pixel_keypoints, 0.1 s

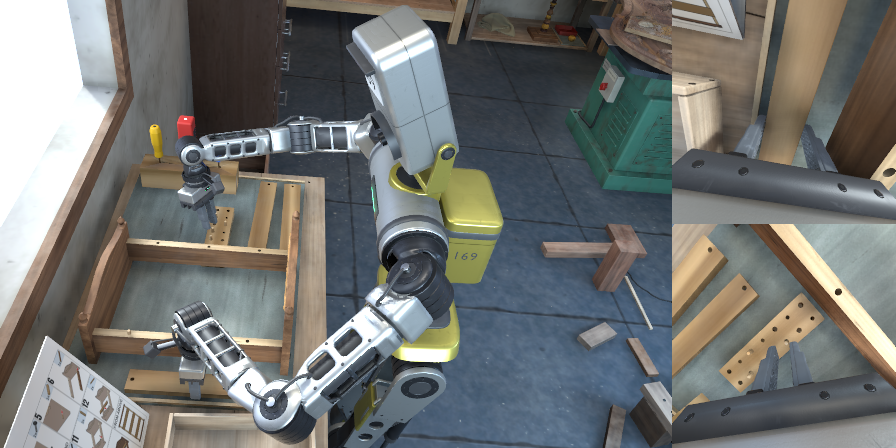R -330 -6 1557, 10 81 57, -49 54 -68, 17. L -296 339 1282, -11 74 66, 0 -67 75, 49. Base. Camera 1166, 11 -74 -67

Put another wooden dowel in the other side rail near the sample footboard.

R363438501378490501369502501 L360683500365716497359752503
